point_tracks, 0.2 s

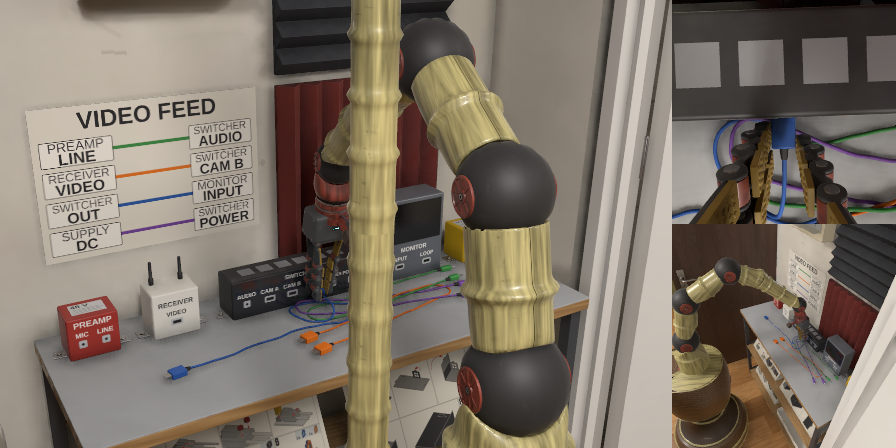R -29 120 1565, -12 84 53, 86 -18 48, 19. Camera 1498, 0 -93 -36
0: (327.1, 233.4, 1.501)
1: (311.6, 286.5, 1.556)
2: (329.0, 282.1, 1.574)

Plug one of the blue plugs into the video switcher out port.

0: (327.0, 233.4, 1.501)
1: (308.4, 287.3, 1.552)
2: (332.1, 281.3, 1.578)
